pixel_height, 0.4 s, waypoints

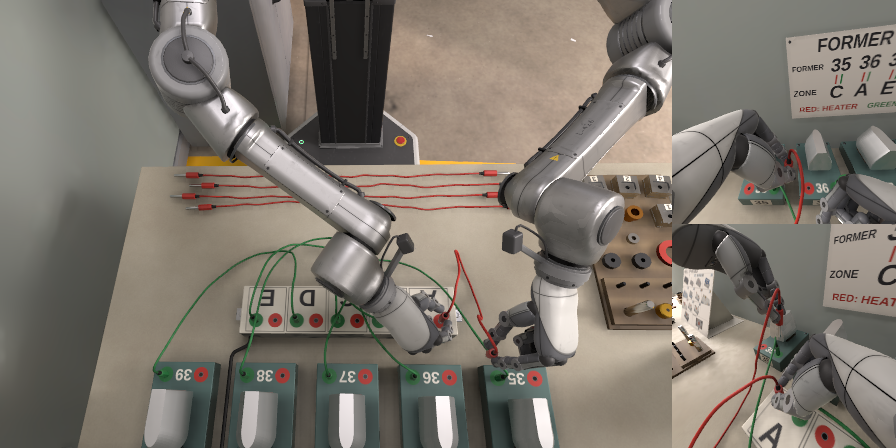R 157 745 146, 57 78 26, 36 4 -93, 5, tips 16 35 134, 17 64 135, 7 49 68, -11 46 60. L 212 656 79, -44 88 -16, -30 3 95, 2, tips 16 -38 135, 17 -63 137, 7 -49 68, -11 -47 60. Base. Camera 844, -3 92 40, 100 4 0

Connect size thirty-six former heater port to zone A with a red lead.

R444315108500500500503t500498500i500502500m500500501r500500501 L496351188500500500498t505489497i502512496m500500501r500500500 B500500500
